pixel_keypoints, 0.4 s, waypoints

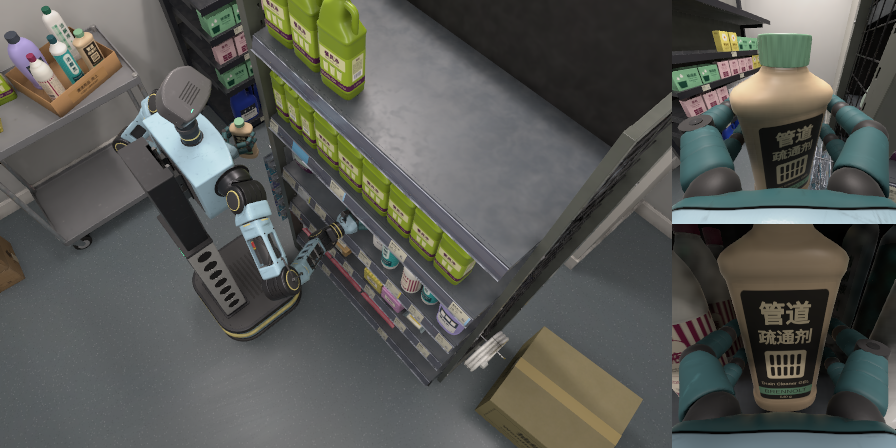R 122 -58 1795, 80 -54 26, 60 70 -39, 81, tips 18 -48 131, 19 49 131, -19 49 131, -19 -48 131. L -364 -357 1934, 51 -76 40, 86 44 -26, 79, tips 19 48 131, 19 -47 131, -19 -47 131, -19 47 131. Base. Camera 1655, -3 -48 -88

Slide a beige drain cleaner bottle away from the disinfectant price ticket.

R506502502523461504542492501t500495500i500505500m500505500r500495500 L389395499415369500398357499t500472498i499538495m499538495r499463494 B500500500
